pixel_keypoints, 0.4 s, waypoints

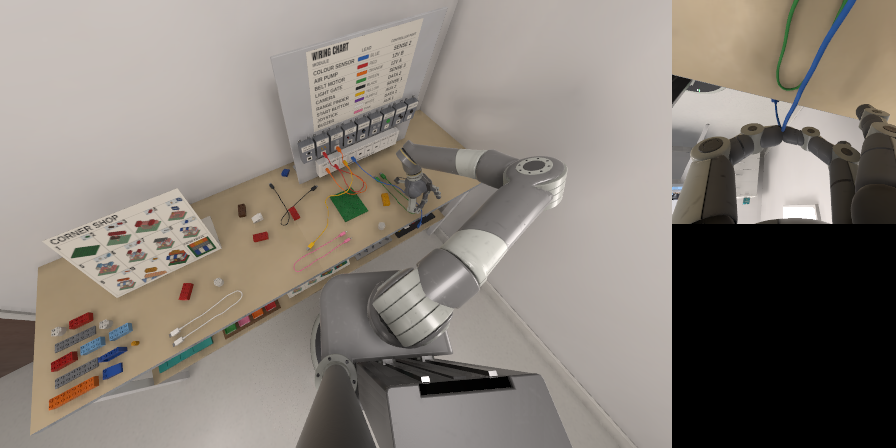R 382 -76 1003, 39 64 66, 65 -70 29, 0, tips 0 -13 158, 30 101 173, 0 6 161, -30 91 178. Base. Head -4 62. Camera 924, 0 -47 -88

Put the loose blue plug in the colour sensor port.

R585426471589457477591451478t500513492i500493503m500479485r500502500 B500500500 E501500
